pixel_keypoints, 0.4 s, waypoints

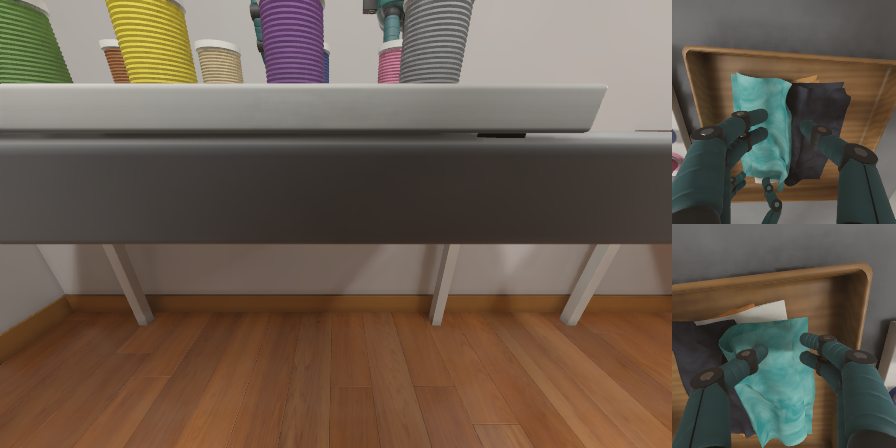R 82 -189 339, 1 91 42, -5 42 -90, 34, tips 0 -26 145, 12 25 146, -12 25 146. L -92 -267 363, 1 90 44, -1 -44 90, 35, tips 0 27 146, 12 -25 146, -12 -25 146. Base. Head 0 23. Camera 3, 0 -92 -39

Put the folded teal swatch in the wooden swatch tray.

R560186524549337525555336516t500499500i500501500m500500500 L432117500446259506438246493t500500500i500500500m500500500 B500500500
